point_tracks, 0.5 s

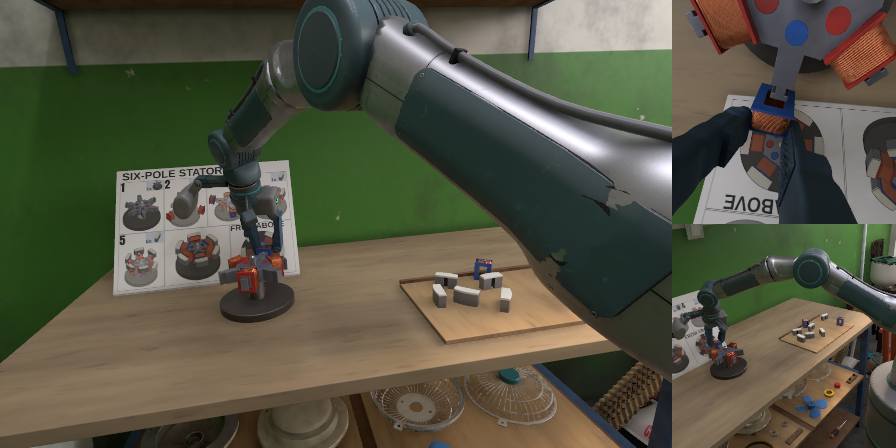R -175 52 808, 5 80 60, -100 1 7, 32. Base. Camera 344, -5 -96 -27
0: (248.1, 201.9, 0.737)
1: (269.8, 245.7, 0.806)
2: (247.5, 245.9, 0.810)
base: (0.000, 0.000, 0.000)

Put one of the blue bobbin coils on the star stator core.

0: (244.7, 202.8, 0.721)
1: (260.3, 247.4, 0.791)
2: (251.5, 247.5, 0.793)
